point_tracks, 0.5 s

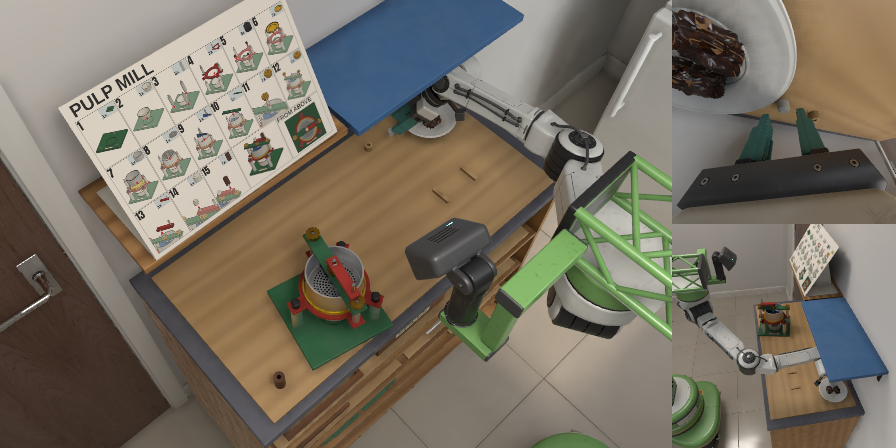R 159 -257 1698, -58 40 71, -6 85 -53, 35. Base. Camera 1359, 0 -53 -85
0: (429.8, 96.1, 1.613)
1: (397.8, 113.2, 1.712)
2: (397.6, 130.0, 1.683)
base: (0.000, 0.000, 0.000)

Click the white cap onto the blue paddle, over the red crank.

0: (421.2, 102.6, 1.632)
1: (390.1, 119.0, 1.732)
2: (389.6, 135.6, 1.703)
